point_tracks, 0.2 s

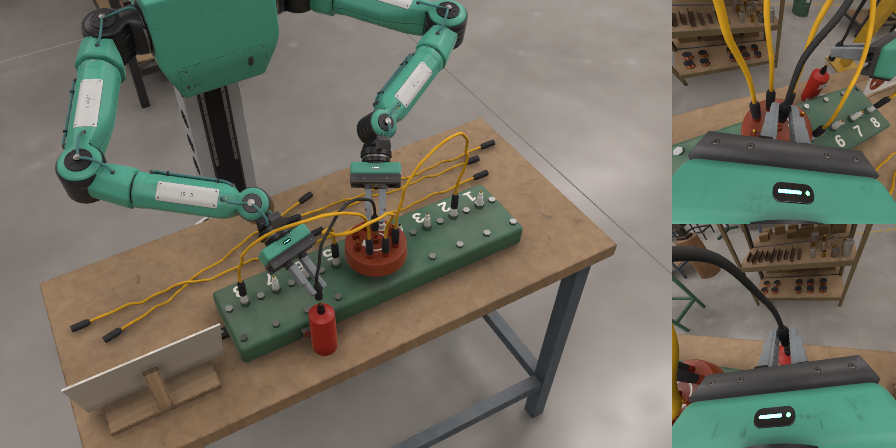R -41 127 1428, 60 79 -12, -75 51 -43, 16. L 86 -14 1546, -3 98 -22, -100 -1 8, 16. Base. Camera 1320, -5 -69 -72
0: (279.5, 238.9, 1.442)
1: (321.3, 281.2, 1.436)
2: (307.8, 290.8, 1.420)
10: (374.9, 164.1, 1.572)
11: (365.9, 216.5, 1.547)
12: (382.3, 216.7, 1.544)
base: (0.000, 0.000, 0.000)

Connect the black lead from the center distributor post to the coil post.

0: (280.7, 243.9, 1.452)
1: (319.3, 288.0, 1.442)
2: (311.8, 293.4, 1.433)
10: (374.9, 167.9, 1.580)
11: (369.5, 220.1, 1.555)
12: (378.6, 220.2, 1.553)
